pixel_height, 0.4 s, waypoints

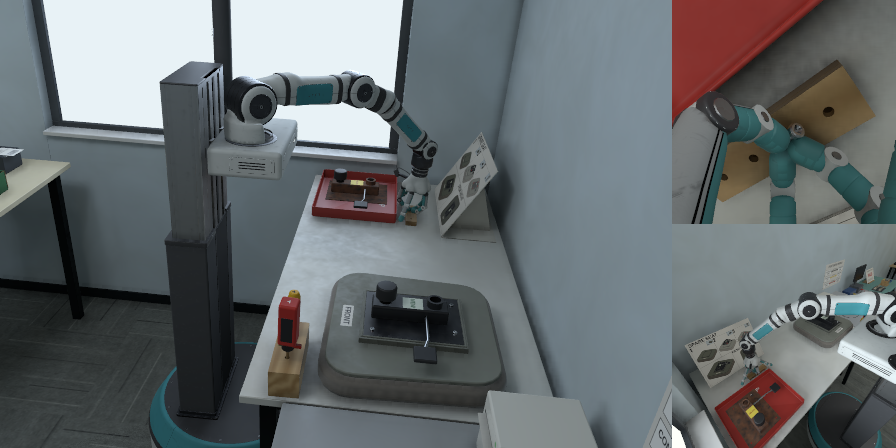R 328 928 1960, -9 100 1, 99 9 -14, 2, tips 0 -8 133, 113 -37 129, 7 8 134, -6 7 134, -111 -36 131. Base. Camera 948, 2 45 89, 100 -5 0

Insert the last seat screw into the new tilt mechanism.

R410207032500500500516t500490499i500500500m503506499r497506499l498499499 B500500500
